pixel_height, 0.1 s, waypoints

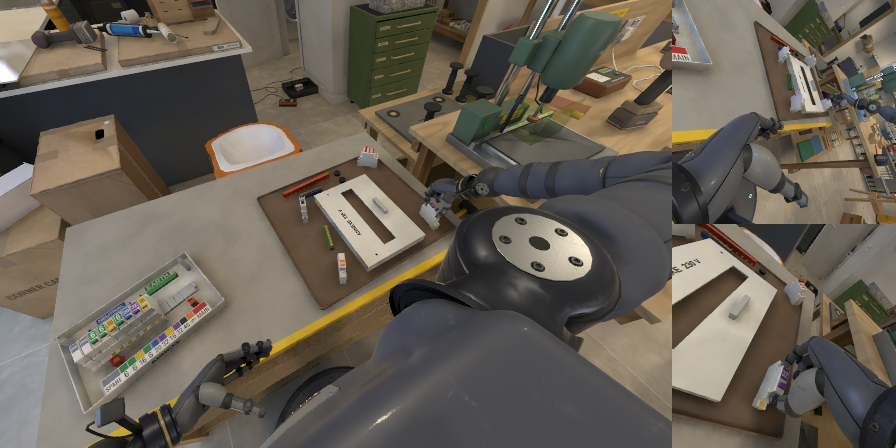R 313 601 523, 0 100 0, -41 0 91, 25, tips 15 18 124, 16 73 125, 7 43 71, -10 40 63, -21 39 57. L -133 520 56, 98 18 9, 16 -42 -89, 96, tips 15 12 123, 21 -106 124, 4 -106 125, -13 -107 122, -28 -104 102. Base. Head -43 53. Camera 675, 0 80 61, 100 0 0

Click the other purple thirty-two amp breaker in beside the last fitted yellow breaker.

R435203094500500500486t501514497i501486497m500500498r500500498l500501498 L261373155 B500500500 E500500
